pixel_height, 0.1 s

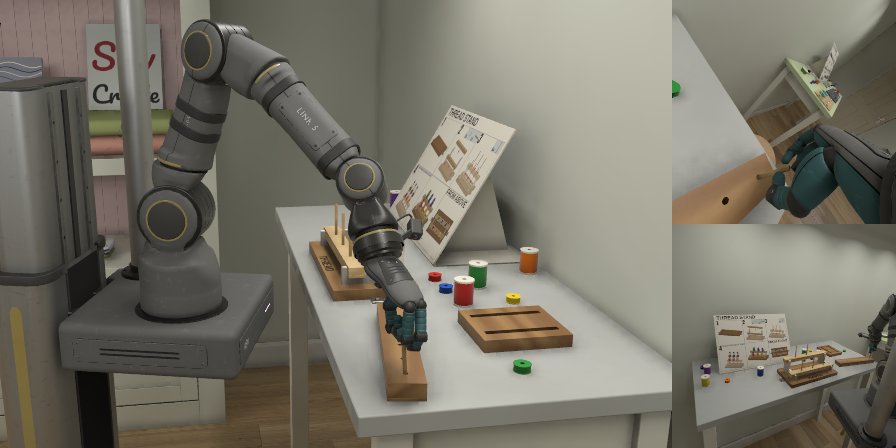R 87 402 897, 0 100 1, 38 1 -92, 6, tips 14 26 90, 15 53 92, 5 36 62. Base. Camera 465, 0 26 97, 100 0 0

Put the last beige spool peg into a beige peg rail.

R401347063500500500494t501505501i501495500m500500499 B500500500
